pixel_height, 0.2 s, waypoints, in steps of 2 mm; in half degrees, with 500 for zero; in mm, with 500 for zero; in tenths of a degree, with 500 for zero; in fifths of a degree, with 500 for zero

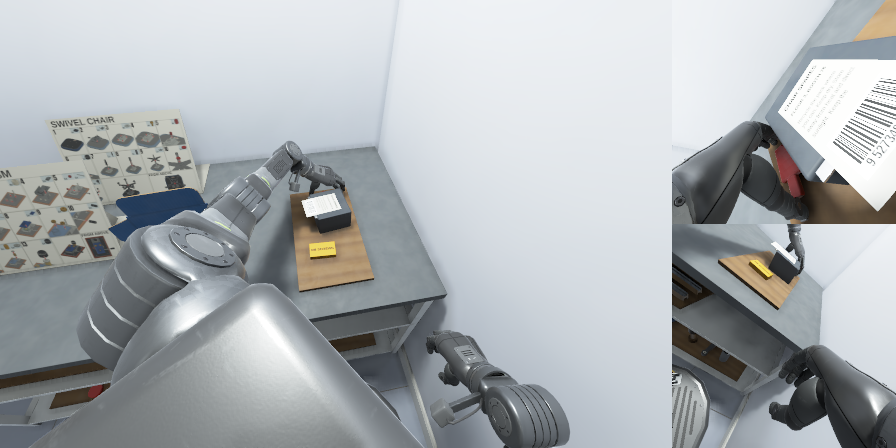R 222 624 121, 0 100 0, -15 0 99, 36, tips 15 21 124, 21 73 125, 4 73 126, -12 73 122, -27 75 109. L -40 646 685, 3 98 21, -100 4 -5, 96, tips 15 10 124, 21 -104 124, 3 -104 125, -12 -105 122, -28 -102 103. Base. Head 45 50. Camera 1435, 0 77 64, 100 1 0

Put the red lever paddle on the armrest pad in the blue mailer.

R437361406500500500501t500500500r500500500l500500500 L325193394500500500500t500500500i500500500m500500500r500500500l500500500 E499500
